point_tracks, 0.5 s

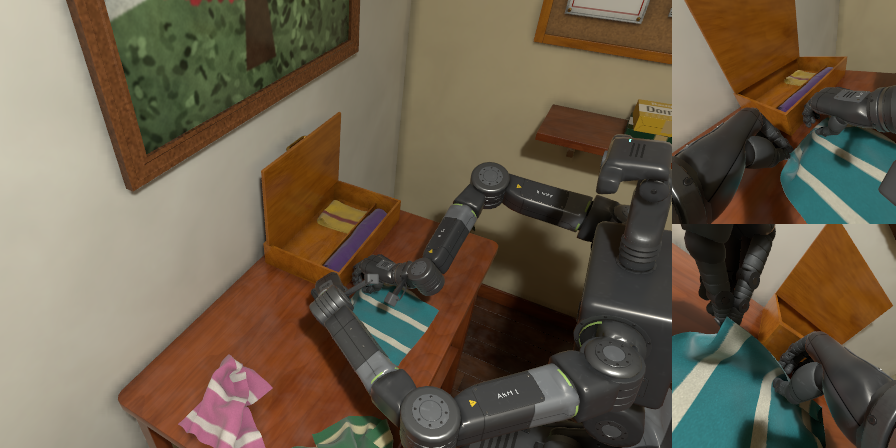R 71 167 1336, -32 55 78, -69 -69 20, 14, tips 15 33 124, 21 61 125, 4 62 125, -13 62 122, -28 64 109. L 23 187 1226, 33 49 81, 43 68 -59, 0, tips 10 -43 125, 19 -47 124, 3 -50 128, -12 -47 122, -28 -49 109. Camera 982, 0 -78 -62
0: (378.1, 263.1, 1.243)
1: (365.3, 288.8, 1.332)
2: (356.7, 279.9, 1.339)
3: (0.015, 0.033, 0.124)
4: (0.021, 0.061, 0.125)
5: (0.004, 0.062, 0.125)
6: (-0.013, 0.062, 0.122)
7: (-0.028, 0.064, 0.109)
10: (327.7, 278.7, 1.129)
11: (346.0, 300.8, 1.220)
12: (342.4, 294.7, 1.232)
13: (0.010, -0.043, 0.125)
14: (0.019, -0.047, 0.124)
15: (0.003, -0.050, 0.128)
16: (-0.012, -0.047, 0.122)
17: (-0.028, -0.049, 0.109)

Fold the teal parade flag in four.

0: (381.4, 259.7, 1.252)
1: (369.0, 285.2, 1.342)
2: (360.6, 276.2, 1.350)
5: (0.004, 0.061, 0.125)
10: (327.8, 278.6, 1.129)
11: (346.1, 300.8, 1.220)
12: (342.5, 294.6, 1.232)
13: (0.018, -0.068, 0.115)
14: (0.020, -0.035, 0.119)
15: (0.005, -0.041, 0.122)
17: (-0.027, -0.049, 0.109)
